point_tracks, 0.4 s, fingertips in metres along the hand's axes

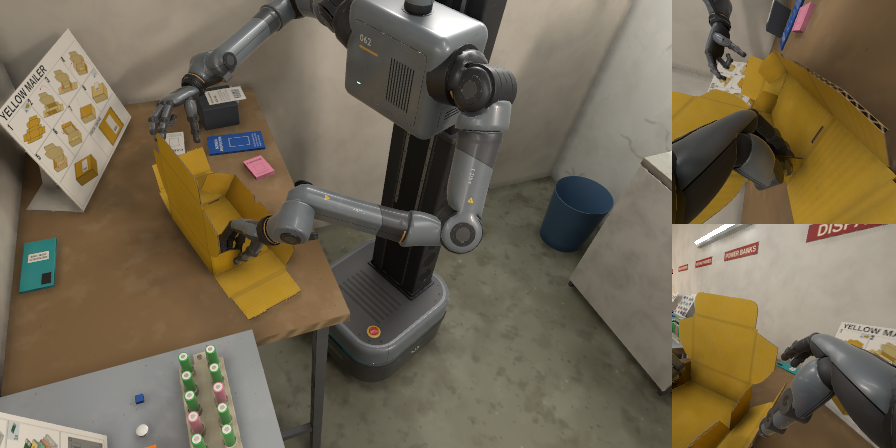R -397 -222 1264, 1 100 8, -64 7 -76, 88, tips 16 -6 124, 28 99 125, 6 100 125, -13 41 66. L -233 76 1173, -50 75 43, 59 66 -46, 0, tips 15 -38 122, 24 -50 123, 6 -52 124, -13 -55 120. Base. Camera 1743, 5 -69 -72
0: (175.9, 86.7, 1.255)
1: (196.2, 136.5, 1.306)
2: (158.2, 133.8, 1.223)
3 thumb: (0.016, -0.006, 0.124)
4 index: (0.028, 0.099, 0.125)
5 middle: (0.006, 0.100, 0.125)
6 ring: (-0.013, 0.041, 0.066)
10: (257.6, 216.7, 1.121)
11: (237.4, 258.3, 1.168)
12: (233.1, 252.3, 1.177)
13 thumb: (0.015, -0.038, 0.122)
14 index: (0.024, -0.050, 0.123)
15 middle: (0.006, -0.052, 0.124)
16 ring: (-0.013, -0.055, 0.120)
base: (0.000, 0.000, 0.000)

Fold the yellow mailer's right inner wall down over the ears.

0: (174.4, 82.2, 1.304)
1: (191.1, 131.8, 1.334)
2: (150.4, 123.7, 1.264)
3 thumb: (0.017, -0.005, 0.124)
6 ring: (-0.014, 0.041, 0.067)
10: (257.0, 220.8, 1.126)
11: (237.7, 262.1, 1.175)
12: (233.5, 256.2, 1.184)
13 thumb: (0.021, -0.063, 0.111)
14 index: (0.023, -0.038, 0.116)
15 middle: (0.006, -0.043, 0.120)
16 ring: (-0.013, -0.053, 0.119)
